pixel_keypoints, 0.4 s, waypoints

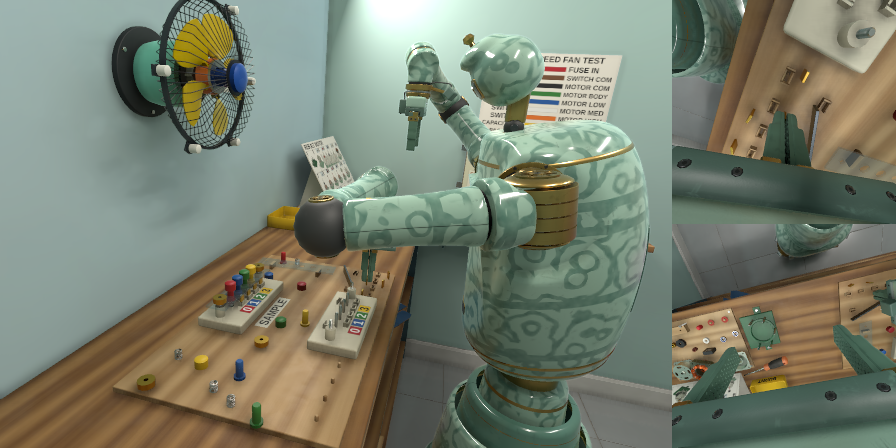R 207 -216 1091, -6 95 29, -26 27 -93, 110. L 72 119 933, -7 95 30, -100 -8 3, 2. Base. Camera 426, 6 -95 -30

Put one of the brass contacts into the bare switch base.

R580310500 L531463360521548366529549364 B500500500
